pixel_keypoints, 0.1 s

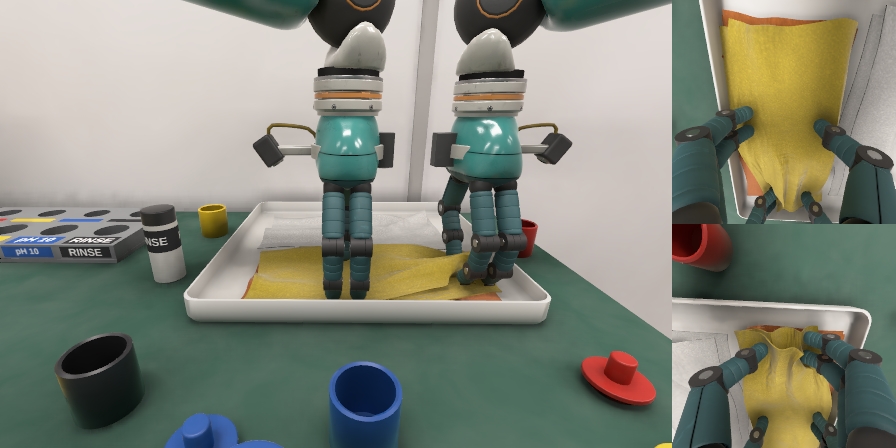R 139 38 345, 1 94 34, 9 33 -94, 36, tips 0 -26 145, 12 29 146, -12 25 146. L 9 42 332, -1 94 33, 1 -33 94, 66, tips 0 42 145, 12 -42 147, -12 -42 147. Base. Head 0 20. Camera 998, 0 -94 -34

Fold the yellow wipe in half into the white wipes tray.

R644371493617530489640560500t500500500i500499501m500500501 L511373496508526504510585490t500502501i500498500m500498500
